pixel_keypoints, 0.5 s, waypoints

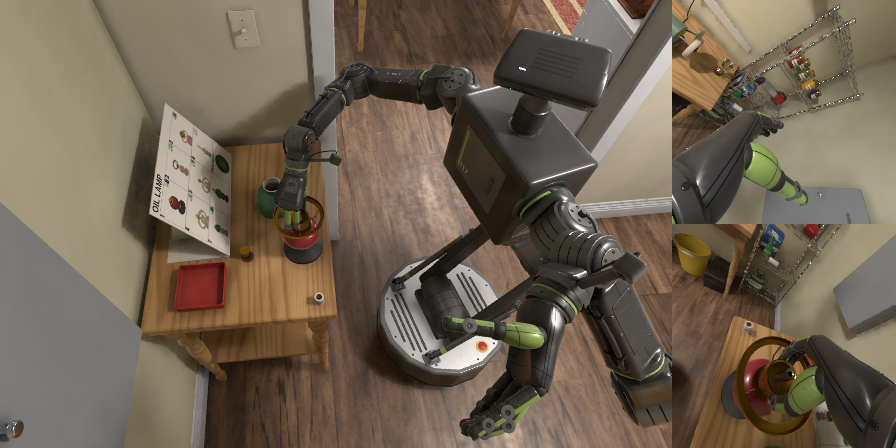R -105 -22 1240, 1 55 83, -28 80 -53, 52, tips 16 14 124, 24 81 126, 6 82 125, -10 43 56, -22 41 51. L 146 172 501, -98 16 -12, -18 -97 18, 96, tips 15 12 123, 21 -106 124, 4 -106 125, -13 -107 122, -28 -104 102. Base. Camera 1195, -2 -55 -84

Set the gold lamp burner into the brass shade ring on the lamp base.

R458449500468477496457498505t502522496i498484498m500494499r500500500l500500500 L722694500615648500638805500 B500500500
